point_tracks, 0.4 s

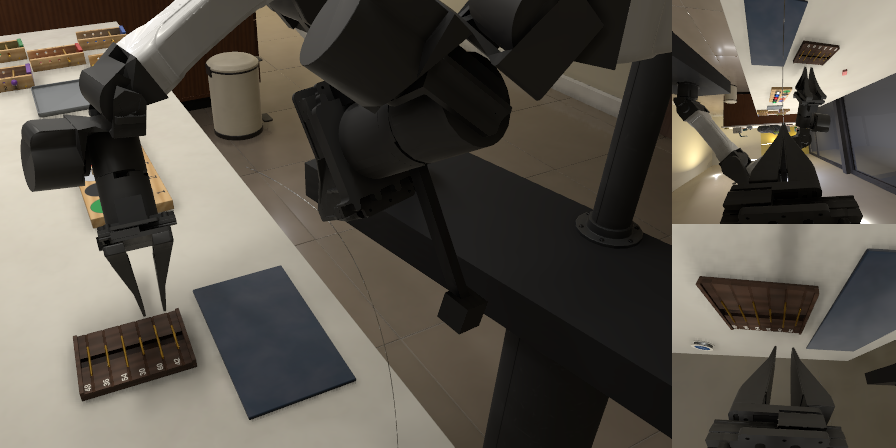R -214 94 726, 26 96 -8, 92 -22 31, 20. L -6 -10 524, -54 12 83, -76 37 -54, 0. Camera 545, 0 -84 -55
0: (127.6, 204.8, 0.735)
1: (134.1, 307.9, 0.720)
2: (168.9, 298.8, 0.732)
10: (420.1, 188.8, 0.424)
11: (318.2, 216.0, 0.519)
12: (336.3, 207.6, 0.530)

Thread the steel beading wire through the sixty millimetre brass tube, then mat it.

0: (127.5, 204.8, 0.735)
1: (134.1, 307.9, 0.720)
2: (168.8, 298.8, 0.732)
10: (480.7, 223.8, 0.375)
11: (352.9, 245.0, 0.468)
12: (371.7, 234.5, 0.479)
